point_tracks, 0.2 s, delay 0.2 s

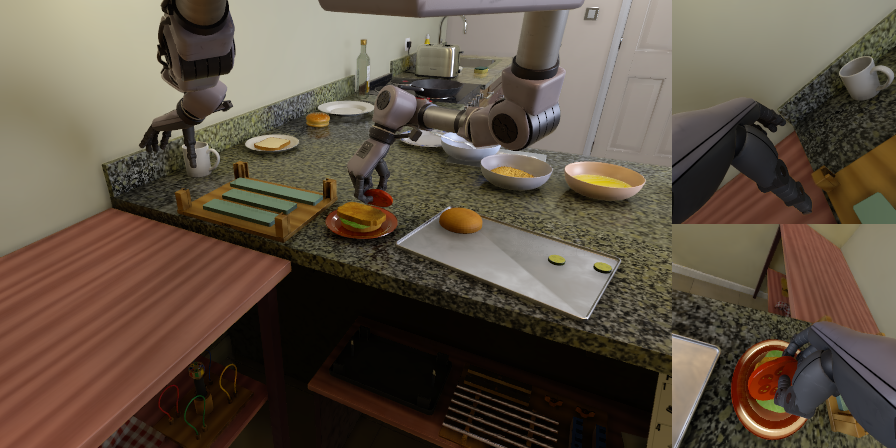R 89 -61 1067, 19 81 55, -84 42 -34, 0, tips 15 37 107, 22 59 110, 5 44 67, -12 42 59, -27 39 53. L -401 -174 1115, -21 82 53, 84 42 -33, 96, tips 15 12 123, 26 -105 124, 5 -106 125, -16 -106 122, -40 -102 103. Base. Camera 530, -1 -88 -47
0: (364.4, 152.6, 1.001)
1: (375.5, 196.1, 1.070)
2: (368.7, 199.4, 1.063)
3: (0.015, 0.037, 0.107)
4: (0.022, 0.059, 0.110)
5: (0.005, 0.044, 0.067)
6: (-0.012, 0.042, 0.059)
7: (-0.027, 0.039, 0.053)
10: (175.6, 107.3, 1.052)
11: (191.8, 162.2, 1.096)
12: (158.4, 145.0, 1.135)
13: (0.015, 0.012, 0.123)
14: (0.026, -0.105, 0.124)
15: (0.005, -0.106, 0.125)
16: (-0.016, -0.106, 0.122)
17: (-0.040, -0.102, 0.103)
base: (0.000, 0.000, 0.000)

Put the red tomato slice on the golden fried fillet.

0: (352.9, 156.8, 1.027)
1: (364.6, 199.3, 1.095)
2: (357.6, 202.4, 1.089)
3: (0.016, 0.038, 0.106)
4: (0.022, 0.056, 0.108)
6: (-0.011, 0.041, 0.060)
10: (175.7, 107.4, 1.052)
11: (191.9, 162.2, 1.096)
12: (158.5, 145.1, 1.135)
